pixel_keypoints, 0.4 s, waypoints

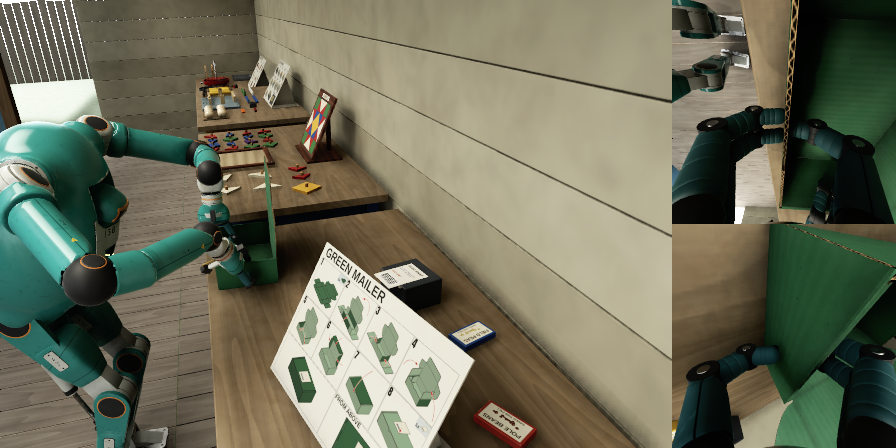R -235 137 1346, 30 46 84, -39 -74 55, 16, tips 0 -13 123, 12 22 131, -12 19 132. L -352 80 1458, 3 96 27, 98 -8 17, 0, tips 0 9 128, 12 -6 130, -12 -5 130. Base. Camera 1500, -3 -91 -42

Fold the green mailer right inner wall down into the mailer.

R398532517415585498413567507t500498500i500501500m500501500 L377482502385540502378541502t500486491i500513492m500513493 B500500500
